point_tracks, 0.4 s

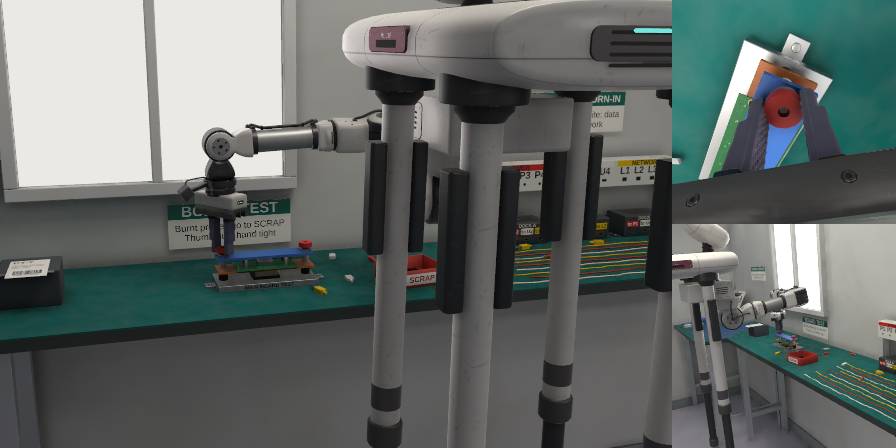R -244 51 1630, 0 97 24, -81 -14 57, 27. Base. Camera 520, 1 -97 -23
0: (219.6, 192.0, 1.602)
1: (229.6, 248.4, 1.617)
2: (213.9, 245.0, 1.644)
base: (0.000, 0.000, 0.000)

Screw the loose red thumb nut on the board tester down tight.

0: (219.9, 192.2, 1.600)
1: (226.5, 250.1, 1.605)
2: (217.0, 243.5, 1.654)
